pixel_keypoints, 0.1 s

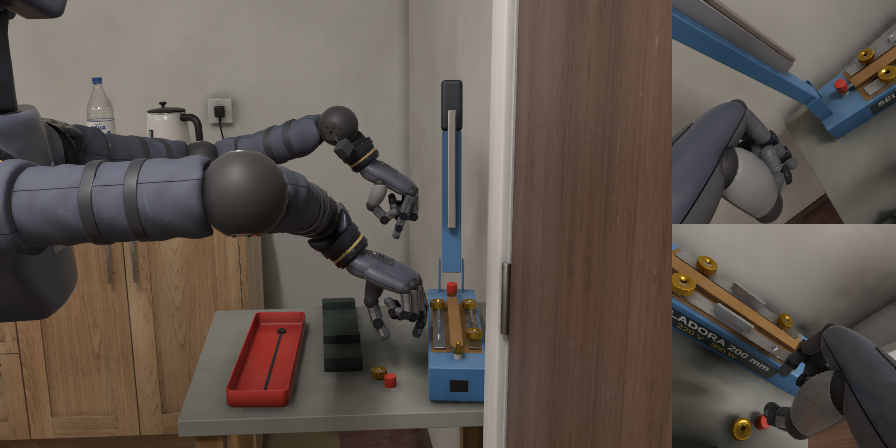R 97 159 1198, 13 97 23, 98 -9 -18, 19, tips 15 23 124, 15 70 125, 6 44 75, -10 40 66, -21 40 60. L 111 15 1476, 2 97 24, -99 0 11, 0, tips 21 -44 80, 18 -47 124, 6 -43 74, -10 -40 66, -23 -38 59. Base. Camera 525, -2 -97 -24

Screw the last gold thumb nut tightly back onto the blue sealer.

R540564508531677508559676509t500500500i500500500m500500500r500500500l500500499 L558415500t500500500i500500500m500500500r501500500l500500500 B500500500
